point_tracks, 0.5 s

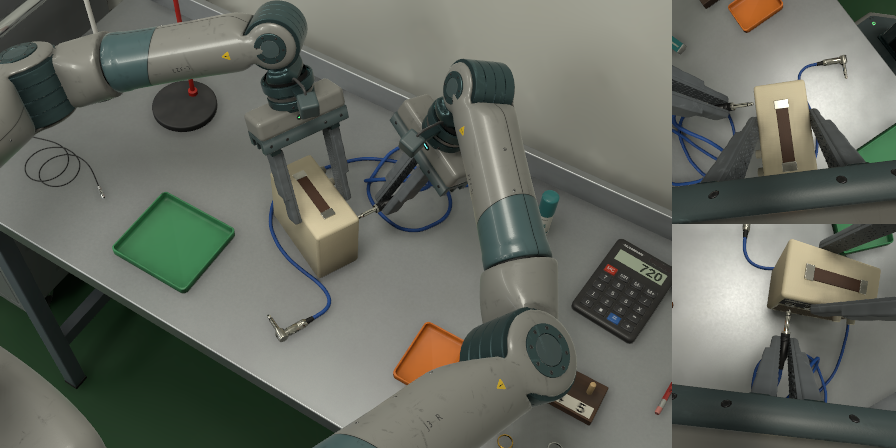R 77 -35 1300, -38 50 78, -50 -82 28, 11. L -25 -32 1276, 20 80 57, -86 42 -30, 70. Camera 1134, 0 -58 -82
0: (426.1, 152.4, 1.207)
1: (393.9, 207.9, 1.295)
2: (382.6, 190.3, 1.304)
10: (299.1, 128.5, 1.208)
11: (290.2, 214.0, 1.263)
12: (344.5, 187.7, 1.290)

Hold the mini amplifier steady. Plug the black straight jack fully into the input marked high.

0: (417.9, 156.0, 1.203)
1: (384.0, 208.2, 1.293)
2: (376.8, 197.0, 1.299)
10: (298.9, 128.0, 1.207)
11: (293.9, 211.9, 1.264)
12: (341.9, 188.0, 1.288)
